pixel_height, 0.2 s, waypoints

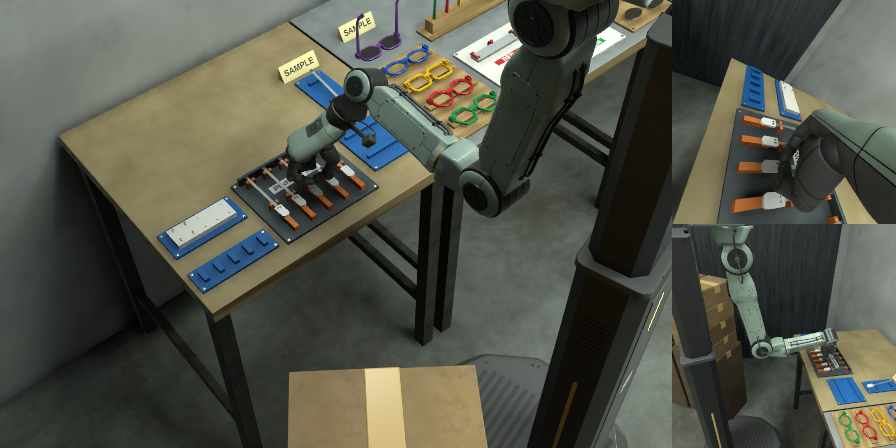R -109 1292 1253, 0 100 0, -99 0 -15, 0, tips 22 47 128, 26 63 130, 8 54 78, -13 51 69. Base. Camera 1324, -3 75 66, 100 5 0

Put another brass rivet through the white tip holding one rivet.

R312185021500500500500t501503499i500497498m500500500r500500500 B500500500
